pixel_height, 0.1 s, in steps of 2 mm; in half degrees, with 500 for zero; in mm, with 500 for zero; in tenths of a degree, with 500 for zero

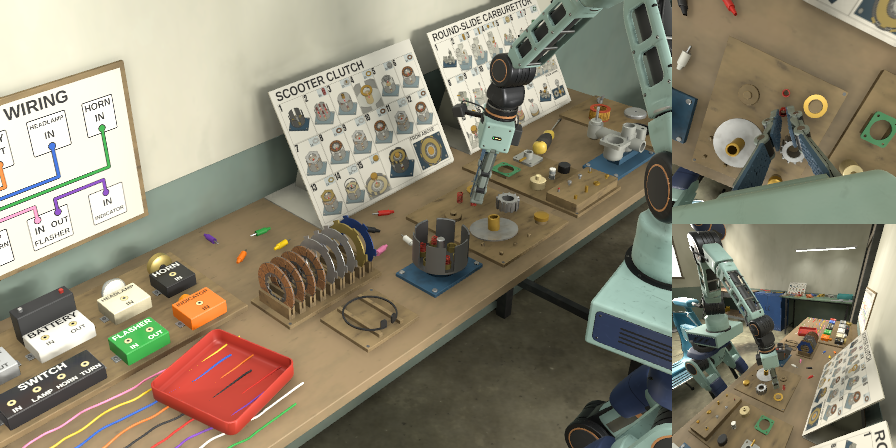R 278 915 1576, -17 98 2, 12 0 99, 12. Base. Camera 1778, -1 53 85, 100 2 0

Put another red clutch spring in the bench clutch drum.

R478179446500500500497 B500500500
